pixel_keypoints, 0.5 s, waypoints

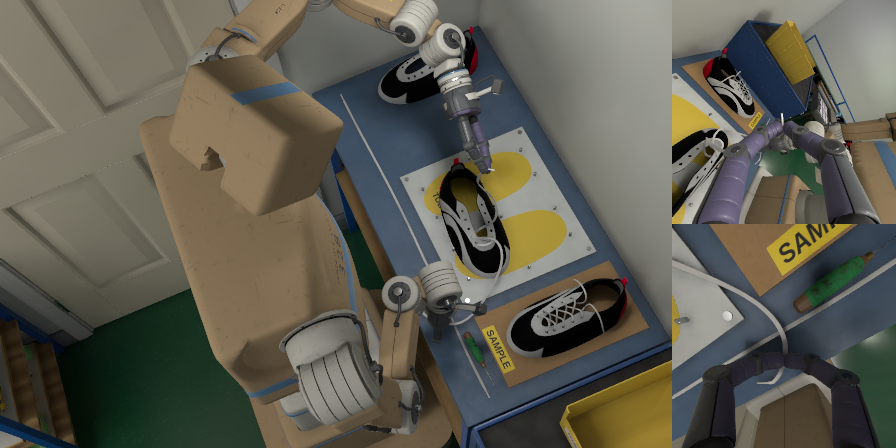R 220 205 1699, 13 41 90, -24 90 -37, 0, tips 0 -7 130, 0 6 131. L 272 -109 1511, 32 95 -7, -48 10 -87, 0, tips 0 7 147, 0 -9 148. Base. Camera 1660, -12 -41 -90

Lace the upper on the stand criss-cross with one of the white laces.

R617600463637589461637604466t500505497i500491495 L624321500t500486493i500519491 B500500500
